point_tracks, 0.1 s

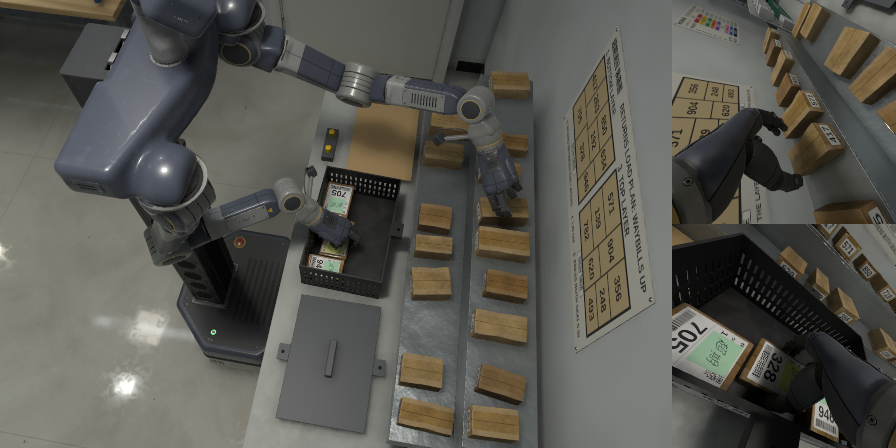R 1 38 1421, 0 45 89, 97 21 -10, 70, tips 15 7 124, 24 91 125, 7 92 125, -10 43 56, -22 42 51. L 391 -66 1232, 52 42 75, 3 -88 47, 73, tips 15 -3 124, 24 -90 126, 6 -91 126, -10 -40 66, -21 -39 59. Base. Camera 1312, 0 -47 -88
0: (335.5, 216.4, 1.314)
1: (319.3, 233.3, 1.425)
2: (351.4, 240.5, 1.416)
3: (0.015, 0.007, 0.124)
4: (0.024, 0.091, 0.125)
5: (0.007, 0.092, 0.125)
6: (-0.010, 0.043, 0.056)
7: (-0.022, 0.042, 0.051)
10: (485.9, 169.7, 1.143)
11: (498.9, 178.3, 1.254)
12: (503.8, 212.1, 1.210)
13: (0.015, -0.003, 0.124)
14: (0.024, -0.090, 0.126)
15: (0.006, -0.091, 0.126)
16: (-0.010, -0.040, 0.066)
17: (-0.021, -0.039, 0.059)
base: (0.000, 0.000, 0.000)

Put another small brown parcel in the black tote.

0: (335.3, 216.7, 1.317)
1: (321.9, 234.1, 1.428)
2: (348.6, 240.1, 1.420)
3: (0.016, 0.021, 0.124)
4: (0.024, 0.084, 0.126)
5: (0.006, 0.085, 0.125)
6: (-0.011, 0.042, 0.056)
7: (-0.021, 0.042, 0.051)
10: (485.8, 169.7, 1.143)
11: (498.8, 178.2, 1.254)
12: (503.7, 212.1, 1.210)
13: (0.015, -0.002, 0.124)
14: (0.024, -0.091, 0.126)
